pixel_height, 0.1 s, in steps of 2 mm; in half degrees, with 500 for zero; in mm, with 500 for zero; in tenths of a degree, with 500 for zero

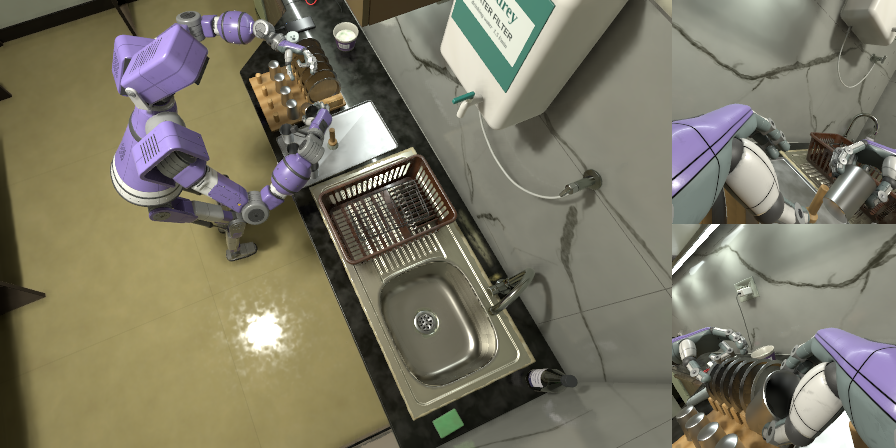R -118 1247 911, -42 56 72, 76 -21 61, 47, tips 15 14 124, 24 76 125, 6 76 125, -10 42 56. L -155 1224 1065, 23 48 -85, -96 24 -13, 65, tips 15 -7 125, 24 -87 125, 6 -86 126, -10 -41 66. Base. Camera 2293, -2 94 35, 100 2 0

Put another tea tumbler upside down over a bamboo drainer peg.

R312107528513506514485t502516498i500492499m500492498r500501500 L303071539482493503501t500500500i500500500m500500500r500500500 B500500500
